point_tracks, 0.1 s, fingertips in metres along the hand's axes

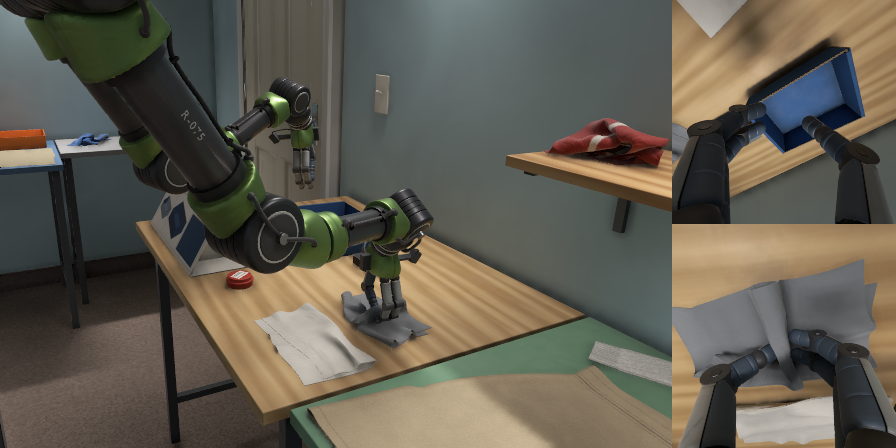R 86 178 1129, -2 95 31, 48 28 -83, 7, tips 0 -10 139, 12 14 143, -12 14 143. L -71 -114 1448, 10 92 38, 20 -39 90, 40, tips 0 29 146, 12 -28 147, -12 -28 147. Base. Camera 537, 3 -95 -32
0: (380.8, 256.2, 1.092)
1: (374.5, 309.7, 1.140)
2: (381.8, 315.2, 1.118)
3 thumb: (0.000, -0.010, 0.139)
4 index: (0.012, 0.014, 0.143)
5 middle: (-0.012, 0.014, 0.143)
10: (301.7, 132.1, 1.403)
11: (310.1, 174.6, 1.475)
12: (304.4, 182.0, 1.421)
13 thumb: (0.000, 0.029, 0.146)
14 index: (0.012, -0.028, 0.147)
15 middle: (-0.012, -0.028, 0.147)
base: (0.000, 0.000, 0.000)

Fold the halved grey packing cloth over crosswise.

0: (379.7, 255.5, 1.095)
1: (371.1, 307.0, 1.151)
2: (383.2, 316.3, 1.114)
3 thumb: (0.000, -0.022, 0.145)
4 index: (0.012, 0.022, 0.146)
5 middle: (-0.012, 0.023, 0.146)
14 index: (0.012, -0.027, 0.146)
15 middle: (-0.012, -0.028, 0.146)
